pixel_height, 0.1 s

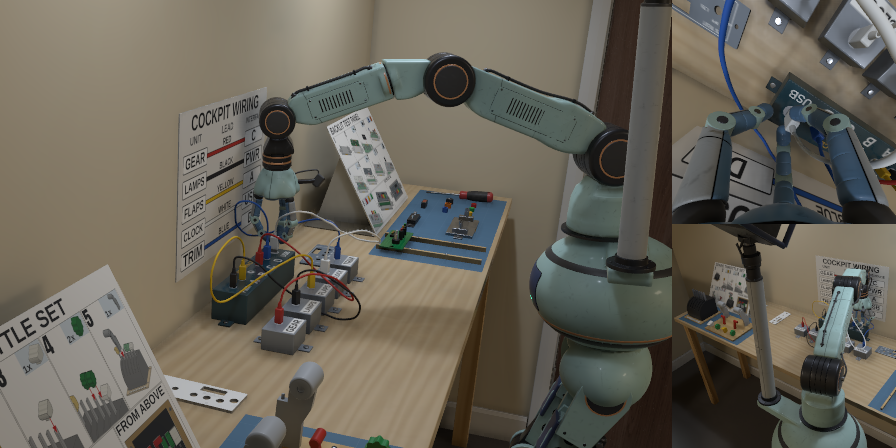R -86 540 1701, 5 100 7, -24 8 -97, 22, tips 0 -23 147, 14 8 147, -15 8 147. Base. Camera 636, 2 29 96, 100 -7 0

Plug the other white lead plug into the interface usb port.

R276235094504500499485t500500500i492499497m507498498 B500500500
